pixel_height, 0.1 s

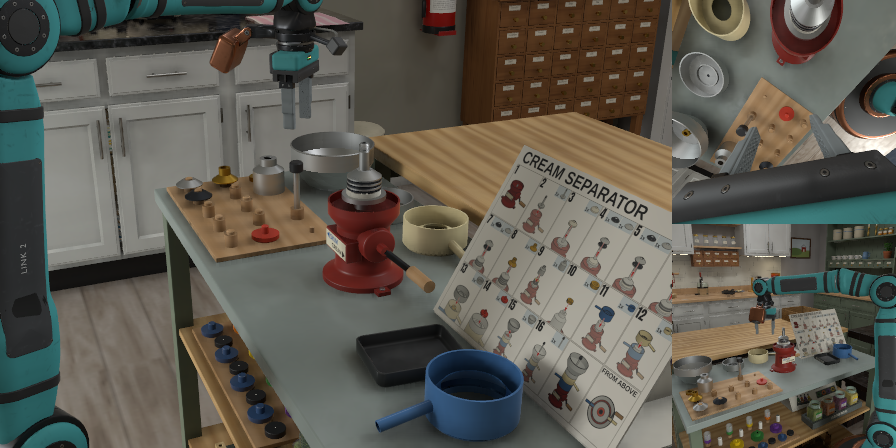R -69 387 1450, 0 100 -1, -31 -1 -95, 70. Base. Camera 646, 0 38 93, 100 0 0

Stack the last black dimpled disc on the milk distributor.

R272114250501500501500 B500500500
